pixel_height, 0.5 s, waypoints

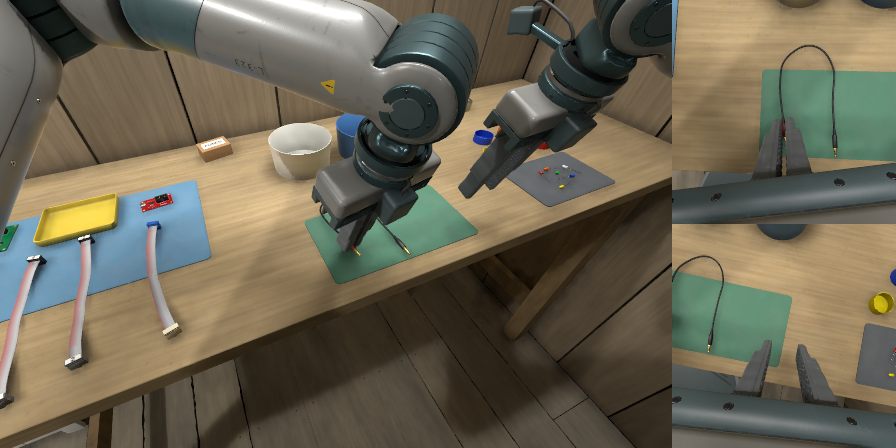R 216 292 386, -15 94 29, 89 0 46, 36. L 19 334 312, -17 95 28, 83 -1 55, 6. Base. Head 0 44. Camera 367, 0 70 72, 100 0 0

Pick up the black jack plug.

R410221063499499500500 L322218075498499443494 B500500500 E500499
